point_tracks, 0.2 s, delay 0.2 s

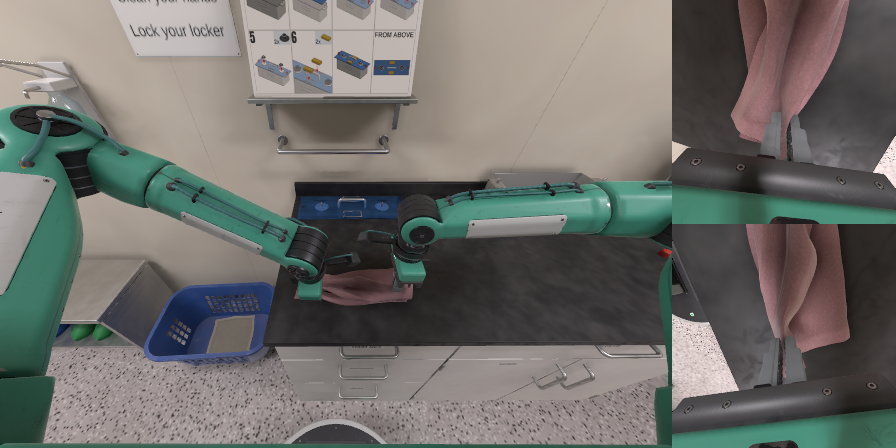R 148 147 544, 0 74 67, 0 -67 74, 5. L -54 167 578, 0 56 83, -1 83 -56, 8. Base. Head 0 41. Camera 537, 0 -75 -66
0: (406.8, 251.0, 0.464)
1: (397.1, 288.2, 0.535)
2: (395.0, 279.2, 0.553)
10: (309.7, 269.4, 0.479)
11: (313.8, 293.1, 0.570)
12: (314.5, 282.3, 0.586)
base: (0.000, 0.000, 0.000)
head: (0.002, 0.720)

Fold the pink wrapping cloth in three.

0: (402.9, 248.4, 0.492)
1: (394.1, 284.2, 0.562)
2: (392.1, 275.4, 0.582)
10: (309.6, 269.5, 0.479)
11: (313.8, 292.8, 0.571)
12: (314.4, 282.8, 0.586)
